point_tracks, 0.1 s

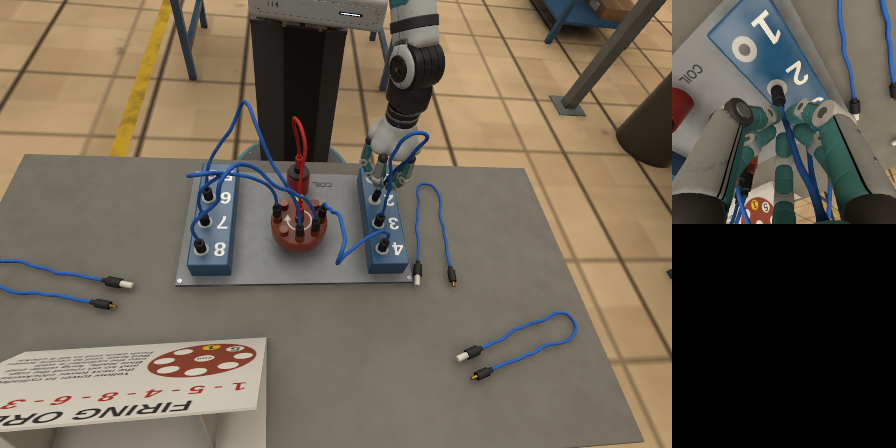R 101 -95 784, -11 63 77, 9 77 -63, 17, tips 0 -17 146, 16 -5 147, 10 14 147, -9 13 146, -15 -5 146. Base. Camera 1537, 12 -53 -84
0: (396.0, 131.8, 0.693)
1: (381.1, 172.2, 0.796)
2: (384.1, 184.5, 0.773)
3: (0.000, -0.017, 0.146)
4: (0.016, -0.005, 0.147)
5: (0.010, 0.014, 0.147)
6: (-0.009, 0.013, 0.146)
7: (-0.015, -0.005, 0.146)
base: (0.000, 0.000, 0.000)

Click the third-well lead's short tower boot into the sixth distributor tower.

0: (396.0, 131.7, 0.693)
1: (381.1, 172.3, 0.796)
2: (384.1, 184.3, 0.773)
3: (0.000, -0.016, 0.146)
4: (0.015, -0.005, 0.147)
5: (0.010, 0.013, 0.146)
6: (-0.009, 0.013, 0.147)
7: (-0.015, -0.005, 0.147)
